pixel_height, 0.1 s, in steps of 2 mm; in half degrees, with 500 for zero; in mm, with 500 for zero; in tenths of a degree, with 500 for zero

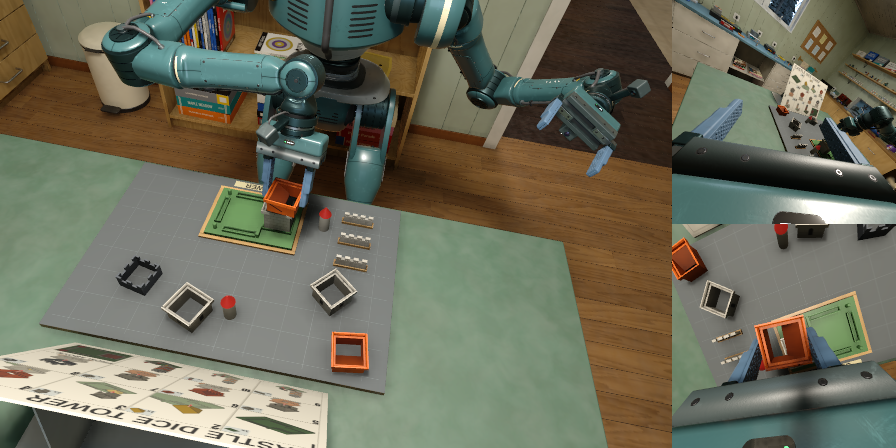R -30 581 536, -9 93 -34, -96 1 28, 59. L 462 463 590, -59 7 -81, -77 -36 53, 110. Base. Camera 1520, 8 77 63, 99 -10 0

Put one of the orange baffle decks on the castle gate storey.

R286185463501490500494 L568145528500500500500 B500500500
